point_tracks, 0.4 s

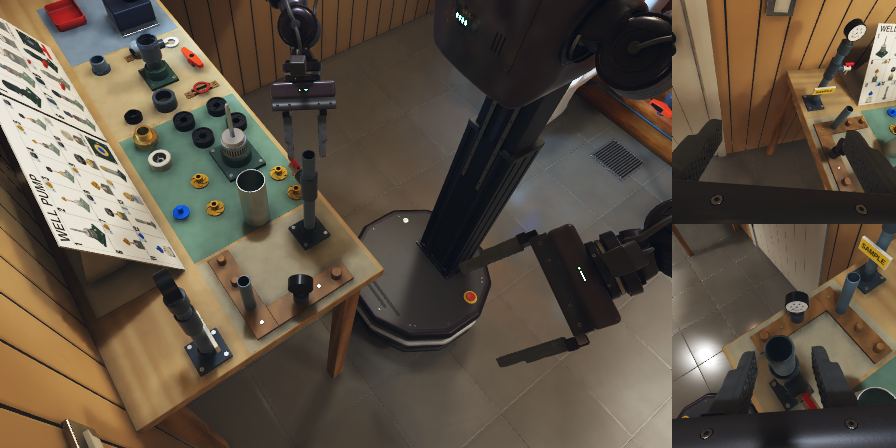R -53 -133 865, 4 96 27, -100 6 -7, 46. L 178 101 553, -83 41 38, -27 -89 37, 103. Base. Camera 939, 5 -52 -85
0: (301.7, 81.1, 0.833)
1: (323.7, 149.0, 0.867)
2: (287.4, 150.9, 0.862)
10: (595.2, 271.0, 0.507)
11: (468.3, 261.1, 0.575)
12: (510.0, 362.5, 0.530)
base: (0.000, 0.000, 0.000)

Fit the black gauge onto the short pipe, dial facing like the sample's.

0: (277.5, 53.2, 0.837)
1: (290.7, 124.4, 0.861)
2: (254.5, 120.7, 0.862)
10: (513.9, 265.3, 0.591)
11: (420.3, 274.4, 0.656)
12: (434.6, 320.6, 0.629)
